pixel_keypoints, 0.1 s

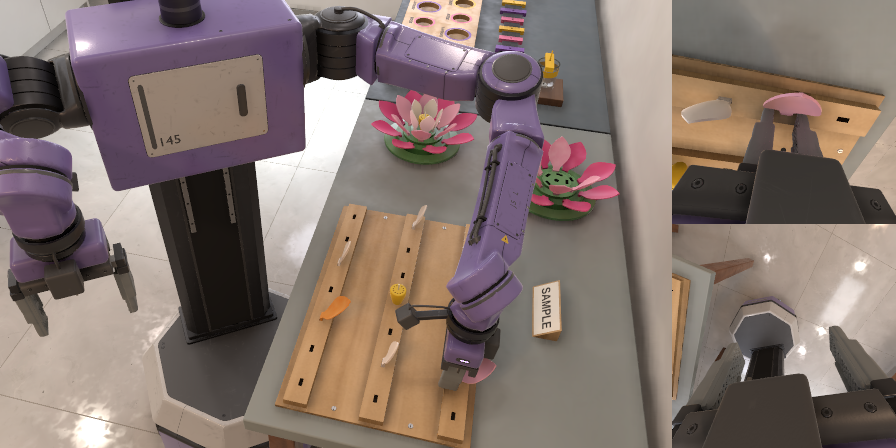R -304 104 753, -1 71 70, -94 24 -25, 94. L 173 225 933, -7 70 71, -24 68 -69, 23. Base. Camera 840, 1 -71 -70

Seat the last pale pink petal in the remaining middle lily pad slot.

R221525500 L630651499612732505614709493 B500500500
